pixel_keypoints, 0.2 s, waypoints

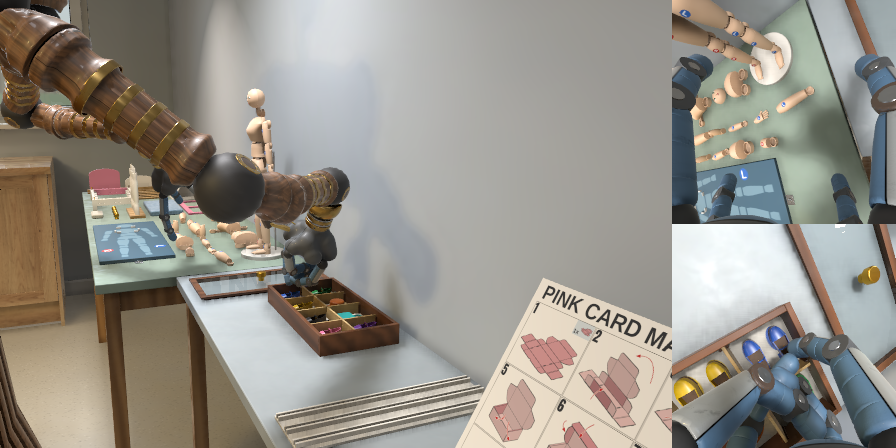R -97 144 1493, -31 80 51, 74 -14 66, 0, tips 0 36 114, 20 0 179, 1 -8 138, 10 -1 160. L -386 -46 1762, 38 66 64, 70 24 -67, 195, tips 0 110 179, 110 0 179, 0 -110 179, -110 0 179. Base. Camera 500, 0 -98 -21

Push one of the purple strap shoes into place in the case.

R473528499455588499462585499t500499508i500501501m499492490r511502488 L340429500385488500343462500 B500500500
